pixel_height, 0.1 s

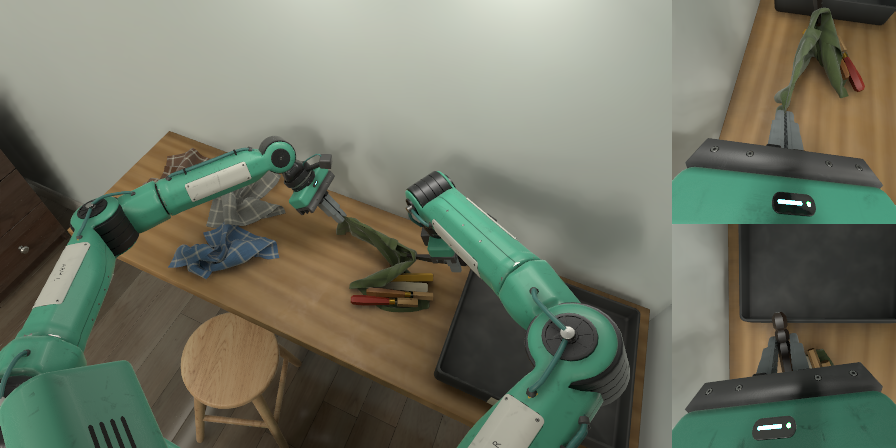R 257 828 516, 40 91 -11, -27 1 -96, 18. L 10 853 657, 64 73 -23, -42 9 -90, 2. Base. Camera 927, 0 80 60, 100 0 0

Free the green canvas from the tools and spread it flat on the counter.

R458262098498500498483 L335213074501499501498 B500500500
